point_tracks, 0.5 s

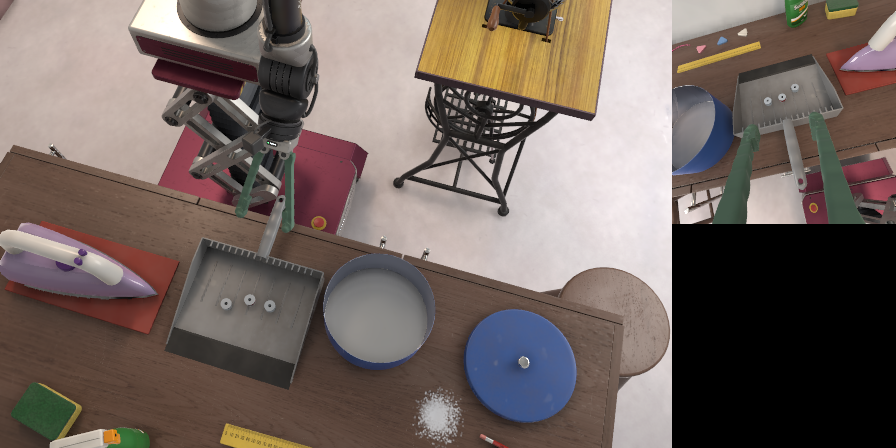R -125 -14 974, -20 85 49, -94 -30 13, 70. Camera 1038, 0 -38 -92
0: (274.0, 153.1, 0.915)
1: (287.9, 222.9, 0.968)
2: (240.3, 207.5, 0.980)

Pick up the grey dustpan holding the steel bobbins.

0: (279.1, 163.8, 0.956)
1: (293.5, 230.2, 1.008)
2: (247.0, 217.0, 1.018)
